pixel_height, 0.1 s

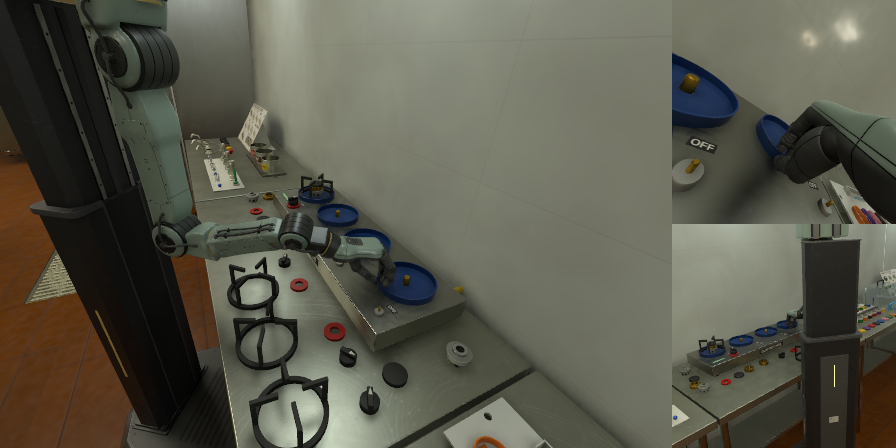R 132 506 633, 43 90 0, 89 -43 15, 0, tips 21 47 147, 26 68 150, 5 65 151, -16 70 145. Base. Camera 603, 2 48 88, 100 -4 0

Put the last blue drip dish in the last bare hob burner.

R376276096500500500499t500500500i501499499m500501499r500501500
